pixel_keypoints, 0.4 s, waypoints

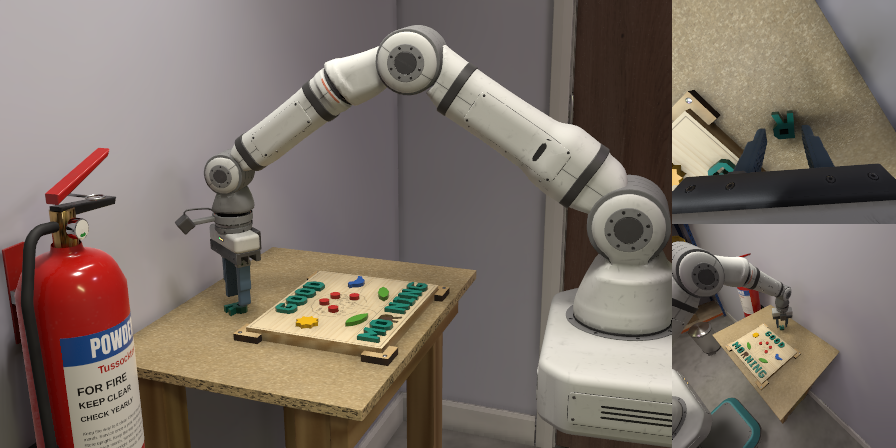R -175 124 1510, 3 96 29, -52 -23 82, 43. Base. Camera 579, -3 -96 -29

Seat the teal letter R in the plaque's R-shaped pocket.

R395481494399587491400569497 B500500500
